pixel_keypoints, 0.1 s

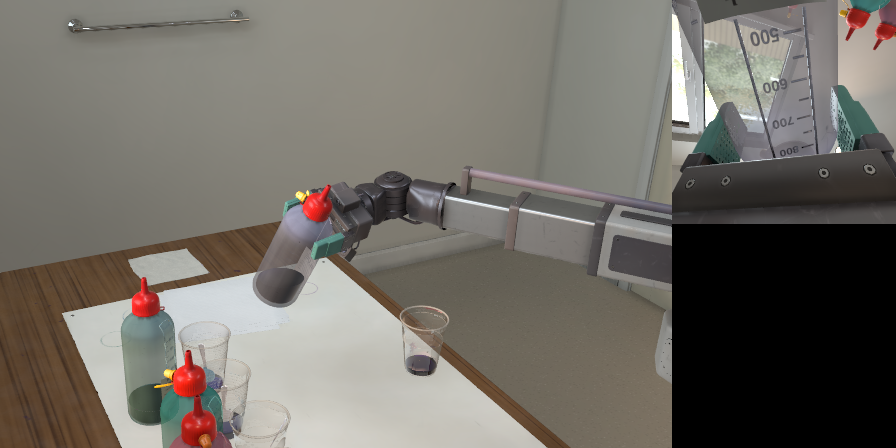R -51 8 1347, -83 32 -46, 53 71 -46, 82. Base. Camera 876, 3 -92 -40

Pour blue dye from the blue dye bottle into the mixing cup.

R539458530471460518504526531 B500500500
